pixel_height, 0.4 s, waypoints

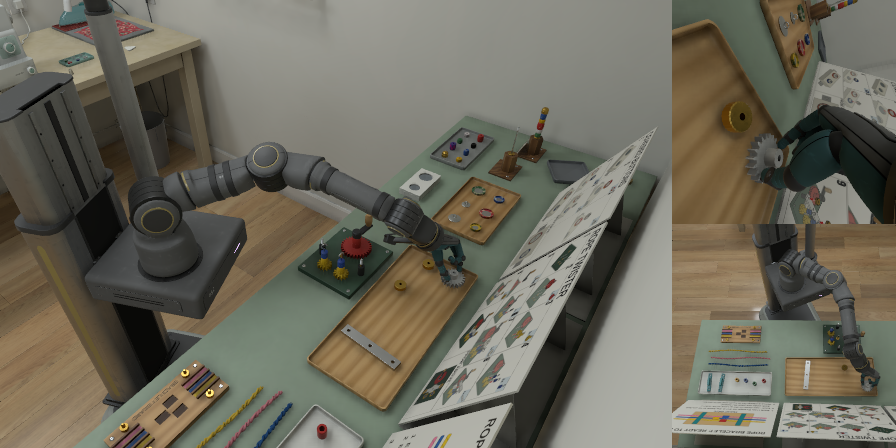R 267 797 776, 31 89 -34, 74 0 67, 18, tips 12 18 105, 13 60 106, 5 36 62. Base. Camera 826, 0 65 76, 100 0 0

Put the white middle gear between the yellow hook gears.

R452271027500500500489t500507500i500492500m500500500 B500500500
